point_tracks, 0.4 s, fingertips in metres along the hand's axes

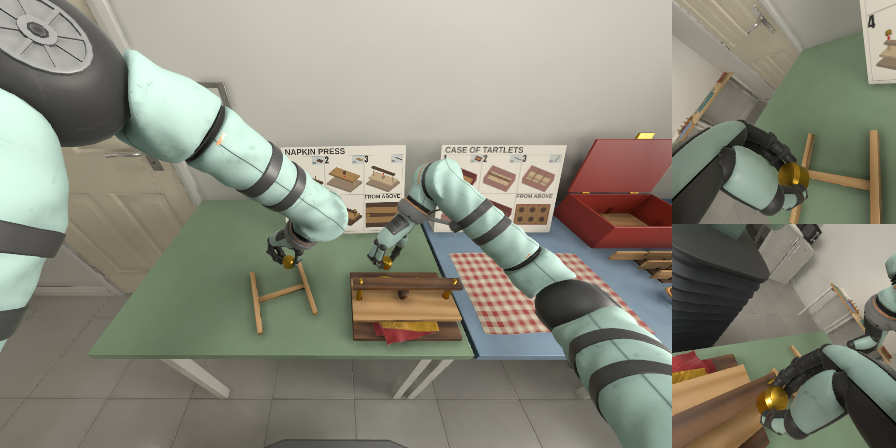R 114 83 513, 0 74 67, -91 28 -31, 20, tips 12 22 104, 20 55 105, 5 54 105. L -108 83 512, 0 74 67, 94 23 -25, 20, tips 13 -23 104, 20 -55 105, 6 -56 105. Base. Head 0 34. Camera 572, 0 -74 -67
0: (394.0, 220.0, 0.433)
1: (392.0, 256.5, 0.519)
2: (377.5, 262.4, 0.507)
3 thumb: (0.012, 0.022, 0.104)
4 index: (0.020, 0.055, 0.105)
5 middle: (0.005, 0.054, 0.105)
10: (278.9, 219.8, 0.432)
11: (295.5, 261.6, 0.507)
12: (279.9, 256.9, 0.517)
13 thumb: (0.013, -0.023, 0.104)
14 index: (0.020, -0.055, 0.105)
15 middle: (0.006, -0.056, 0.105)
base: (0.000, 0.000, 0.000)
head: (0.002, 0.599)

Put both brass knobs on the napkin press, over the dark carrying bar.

0: (394.0, 219.9, 0.432)
1: (389.4, 257.6, 0.517)
2: (380.3, 261.3, 0.509)
3 thumb: (0.013, 0.035, 0.101)
4 index: (0.019, 0.047, 0.103)
5 middle: (0.005, 0.048, 0.103)
10: (278.6, 219.7, 0.432)
11: (292.3, 260.6, 0.509)
12: (282.5, 257.7, 0.516)
13 thumb: (0.014, -0.036, 0.100)
14 index: (0.019, -0.050, 0.103)
15 middle: (0.005, -0.048, 0.102)
base: (-0.015, -0.108, 0.001)
head: (0.001, 0.596)
